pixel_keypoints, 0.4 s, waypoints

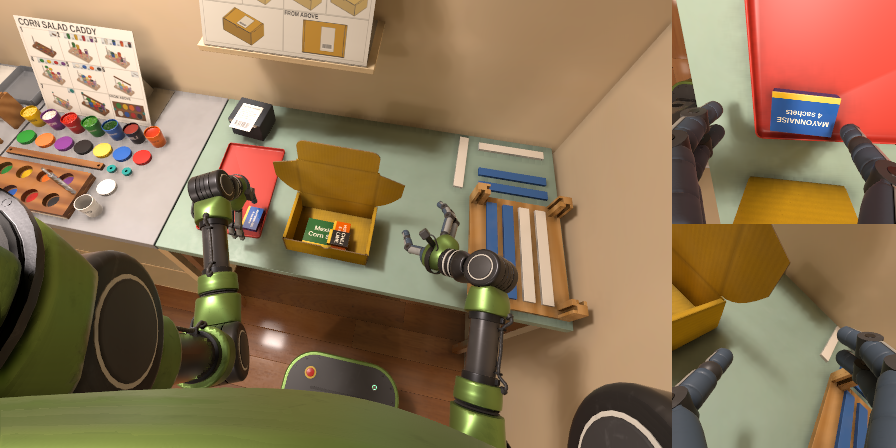R 223 -4 819, -8 -61 79, 74 -57 -37, 95, tips 0 -56 146, 12 55 147, -12 56 147. L -260 -22 945, -1 51 86, 23 -84 50, 108, tips 0 62 148, 12 -63 148, -12 -63 148. Base. Camera 891, 0 -46 -89

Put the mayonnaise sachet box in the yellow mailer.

R603545500568516502607475498t500500500i500500500m500500500 L403429498421440497406491507t500496499i500504499m500504499 B500500500
